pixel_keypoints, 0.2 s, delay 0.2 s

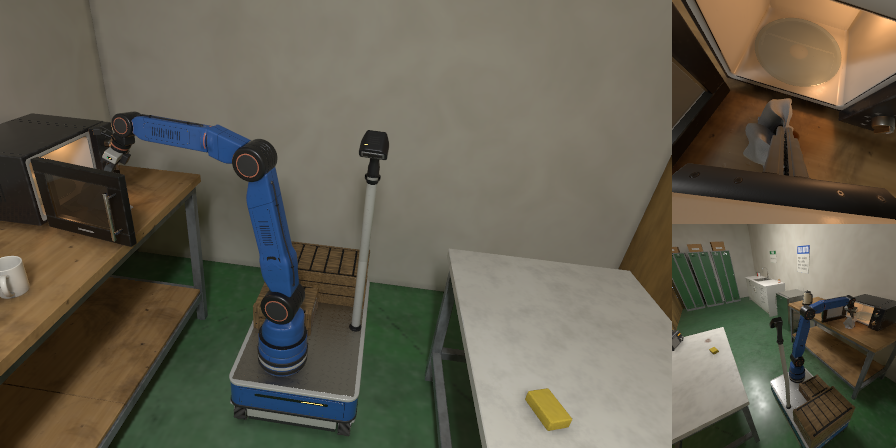R -886 -160 1647, -56 71 43, -1 -52 85, 3. Camera 1691, 7 -87 -48

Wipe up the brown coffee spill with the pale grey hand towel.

R280420517268458514272452519
